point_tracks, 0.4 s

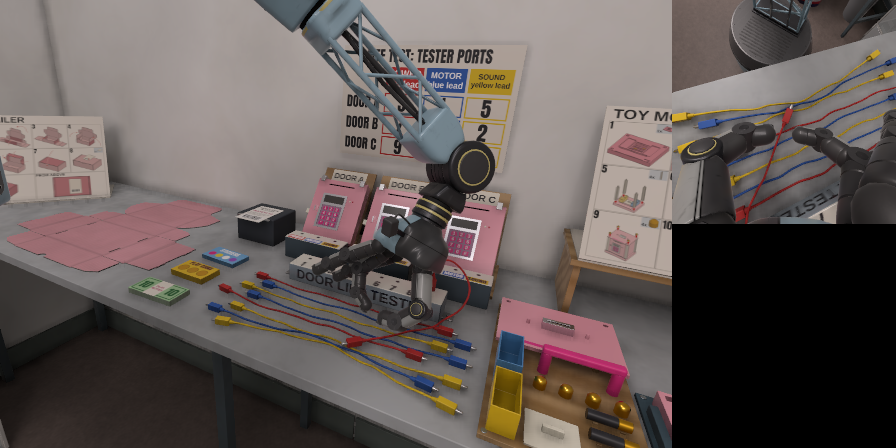R 59 148 614, -50 87 3, -63 -39 67, 19, tips 0 -22 158, 30 125 157, 0 20 160, -30 125 157. Base. Camera 402, 5 -94 -34
0: (408.7, 250.4, 0.610)
1: (380.0, 321.0, 0.601)
2: (363.1, 307.6, 0.627)
3: (0.000, -0.022, 0.158)
4: (0.030, 0.125, 0.157)
5: (0.000, 0.020, 0.160)
6: (-0.030, 0.125, 0.157)
base: (0.000, 0.000, 0.000)

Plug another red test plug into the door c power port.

0: (415.1, 268.2, 0.621)
1: (372.6, 330.0, 0.605)
2: (359.3, 314.7, 0.635)
